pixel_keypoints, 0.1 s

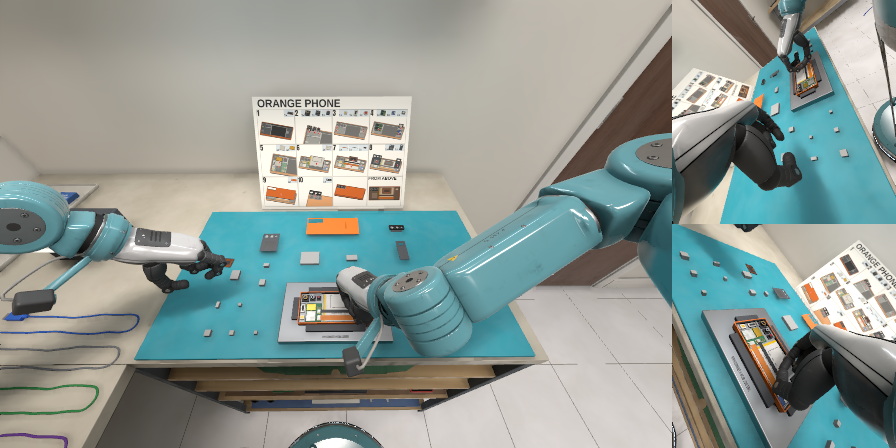R 28 162 440, -3 70 71, -44 -65 62, 0, tips 18 40 107, 19 52 108, 7 43 74. L -246 105 415, 0 70 71, -90 31 -30, 13, tips 18 -27 106, 17 -67 108, 6 -43 74. Base. Head 0 46. Camera 466, 0 -70 -72

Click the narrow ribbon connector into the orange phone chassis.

R515574501513631502507618500t501501498i501497498m500500498 L328520500352592498375579502t500500500i500500500m500500500
